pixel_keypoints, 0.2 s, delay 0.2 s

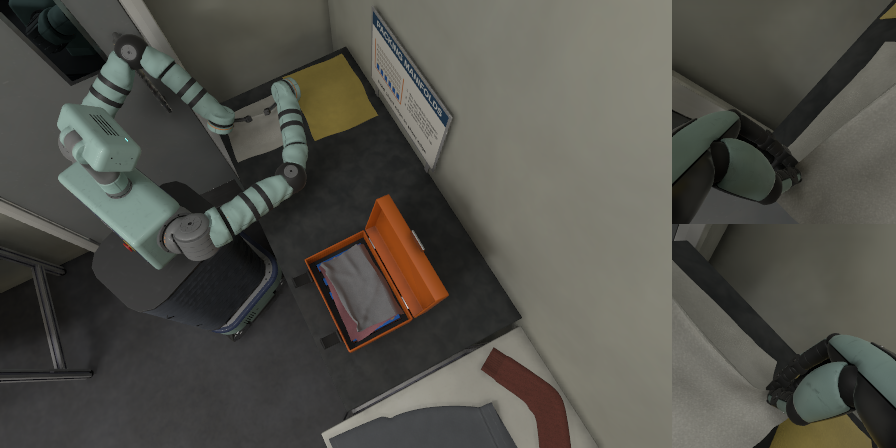R -195 -427 1468, 6 31 95, -42 -85 31, 0, tips 14 40 102, 18 46 105, 3 43 103. L -367 -349 1453, 7 31 95, 42 85 -31, 0, tips 14 -38 102, 16 -49 105, 4 -46 104. Base. Camera 1319, -7 -33 -94

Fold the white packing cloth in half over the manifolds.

R437278470445314474443306473t502520489i498482492m501496498 L381311470393344474391337473t502479489i500519492m500508497 B500500500
